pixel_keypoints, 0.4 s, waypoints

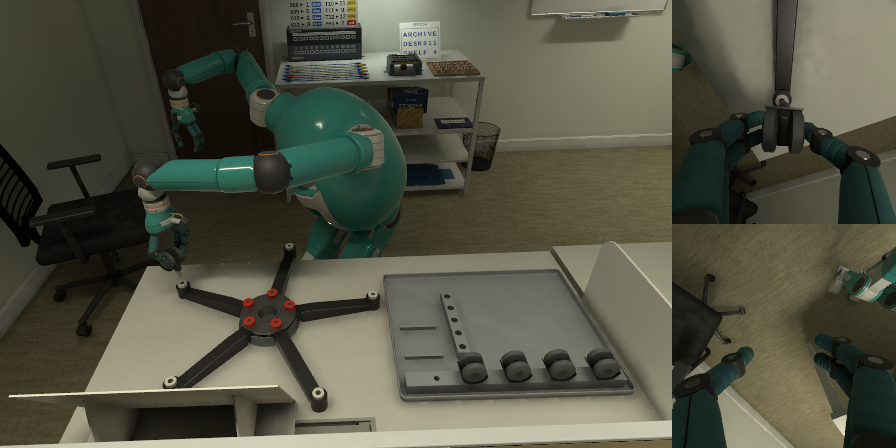R -533 -286 1652, 3 83 56, 88 25 -40, 67, tips 0 -43 145, 12 41 147, -12 42 147. L -432 80 1195, 3 83 56, -41 52 -75, 36, tips 0 26 144, 12 -27 147, -12 -27 146. Base. Camera 872, -3 -82 -56

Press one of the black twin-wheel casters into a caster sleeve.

R346334500343377501363384498t500500500i500500500m500500500 L325490503330553508341540499t500463482i500532487m500532487 B500500500
